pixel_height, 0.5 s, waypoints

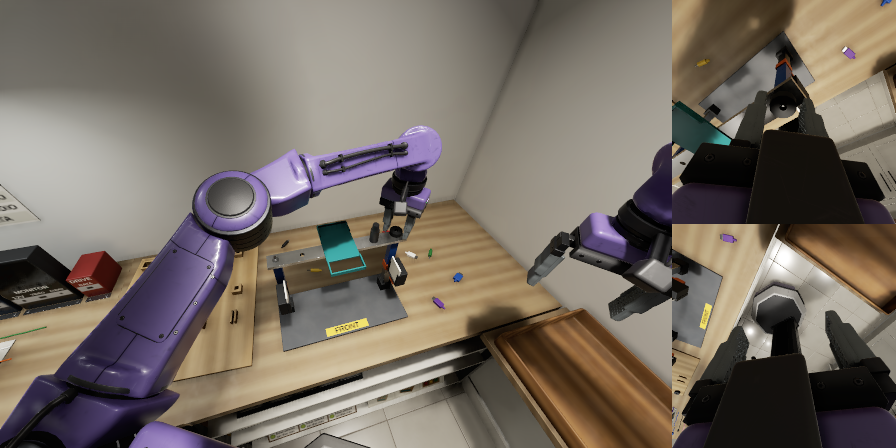R 363 327 197, 0 100 0, 84 0 -55, 94. L 151 420 427, 0 100 0, 85 0 -53, 40. Base. Camera 684, 0 69 73, 100 0 0

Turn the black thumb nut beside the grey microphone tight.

R573290357500498501500 L396227265500365500500 B500500500
